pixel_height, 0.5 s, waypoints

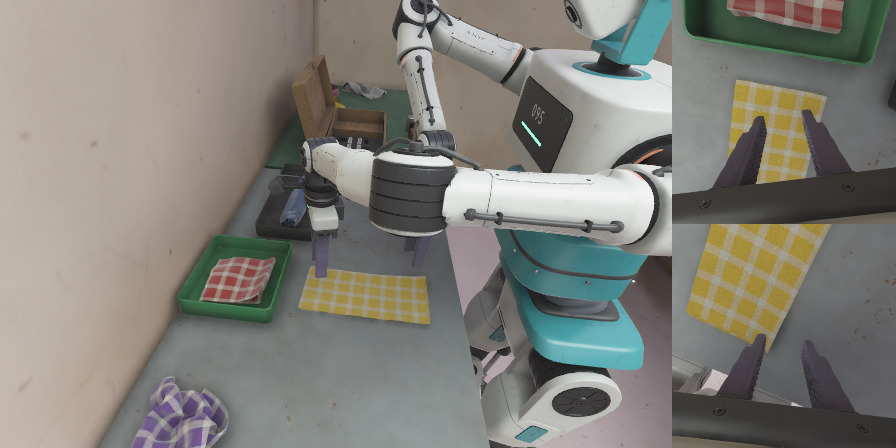R 202 555 664, 0 100 -2, -18 2 98, 45. L -13 555 621, 0 100 1, -18 -1 98, 45. Base. Camera 624, 2 58 81, 100 -4 0

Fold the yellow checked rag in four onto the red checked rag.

R391250070502431500505 L339284070499430500505 B500500500
